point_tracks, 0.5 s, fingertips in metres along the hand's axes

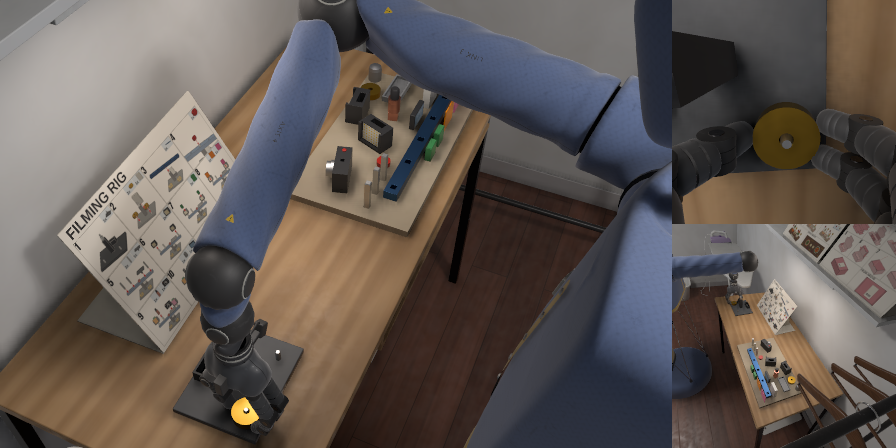R -154 313 1239, 1 68 73, 87 36 -34, 45, tips 0 -34 176, 15 34 178, -15 33 178. Base. Camera 1156, 0 -68 -73
0: (236.9, 369.7, 1.151)
1: (228.5, 399.1, 1.250)
2: (260.4, 416.2, 1.228)
3 thumb: (0.000, -0.034, 0.176)
4 index: (0.015, 0.034, 0.178)
5 middle: (-0.015, 0.033, 0.178)
base: (0.000, 0.000, 0.000)

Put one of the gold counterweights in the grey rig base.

0: (236.9, 369.7, 1.151)
1: (225.6, 397.6, 1.252)
2: (263.4, 417.7, 1.226)
3 thumb: (0.000, -0.040, 0.176)
4 index: (0.015, 0.039, 0.178)
5 middle: (-0.015, 0.040, 0.178)
